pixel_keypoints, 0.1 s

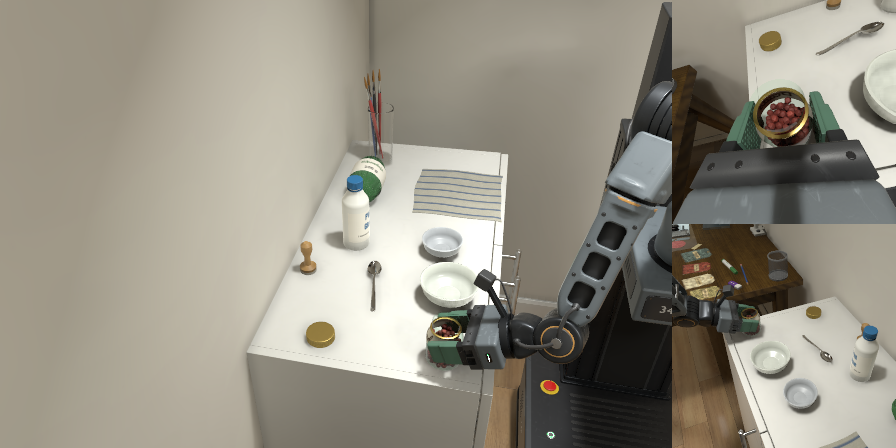R 176 187 999, -85 11 51, 37 -55 75, 58. Camera 790, -4 -81 -58

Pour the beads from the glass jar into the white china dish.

R677665500600688505609646496
